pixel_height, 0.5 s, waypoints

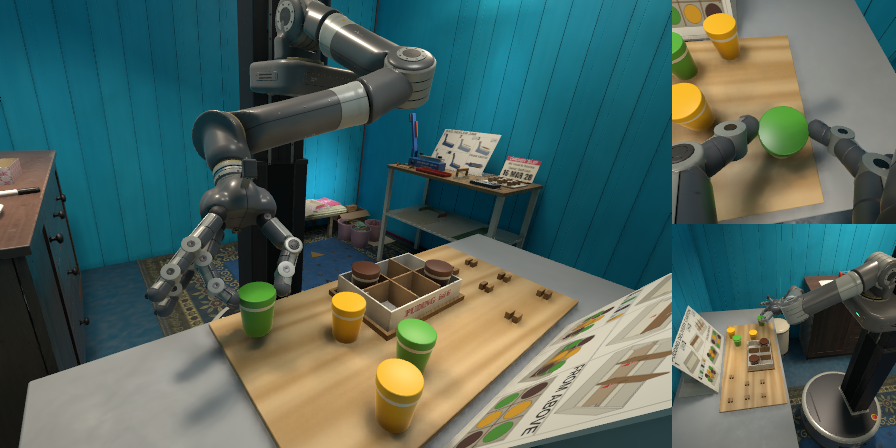R -94 241 381, 35 64 -68, -89 0 -46, 47, tips 0 -37 175, 30 117 164, 0 34 178, -30 114 165. Base. Camera 341, 3 34 94, 100 -8 0

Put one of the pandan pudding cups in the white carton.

R310244158500500500485t500502499i500494505m500496499r500497502 B500500500
